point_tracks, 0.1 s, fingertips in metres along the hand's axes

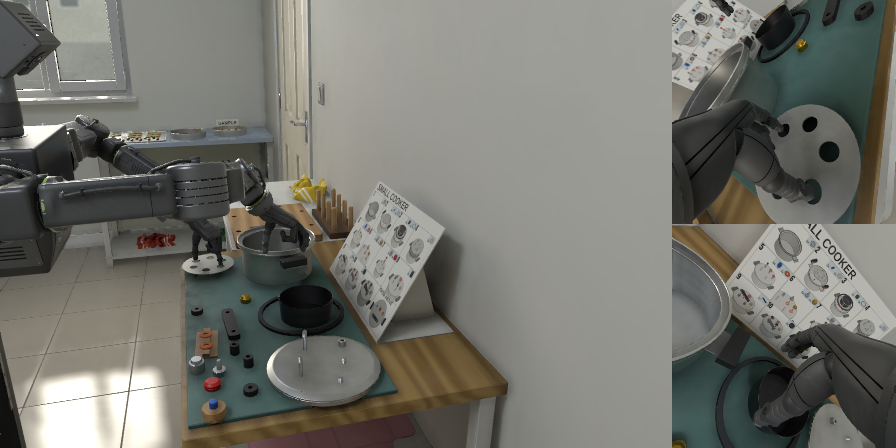R -121 56 1269, 0 94 33, 97 -8 25, 75, tips 13 -4 104, 20 83 105, 6 83 105, -8 34 55, -18 33 50. L -352 96 1496, 0 94 33, -90 -14 40, 49, tips 13 3 104, 13 -81 105, 5 -37 62, -8 -34 55, -18 -33 49. Base. Camera 624, 0 -94 -33
0: (281.4, 197.6, 1.228)
1: (262.7, 248.9, 1.257)
2: (302.9, 245.0, 1.280)
3 thumb: (0.013, -0.004, 0.104)
4 index: (0.020, 0.083, 0.105)
5 middle: (0.006, 0.083, 0.105)
6 ring: (-0.008, 0.034, 0.055)
7 little: (-0.018, 0.033, 0.050)
10: (203.7, 216.7, 1.457)
11: (197.0, 255.9, 1.510)
12: (217.4, 260.2, 1.482)
13 thumb: (0.013, 0.003, 0.104)
14 index: (0.013, -0.081, 0.105)
15 middle: (0.005, -0.037, 0.062)
16 ring: (-0.008, -0.034, 0.055)
17 little: (-0.018, -0.033, 0.049)
base: (0.000, 0.000, 0.000)

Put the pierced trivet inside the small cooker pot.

0: (281.4, 197.6, 1.228)
1: (262.7, 248.8, 1.257)
2: (302.9, 245.0, 1.280)
3 thumb: (0.013, -0.005, 0.104)
4 index: (0.020, 0.084, 0.105)
10: (204.0, 221.7, 1.461)
11: (197.4, 260.6, 1.515)
12: (217.6, 264.9, 1.487)
13 thumb: (0.013, 0.003, 0.105)
14 index: (0.013, -0.081, 0.106)
17 little: (-0.018, -0.033, 0.050)
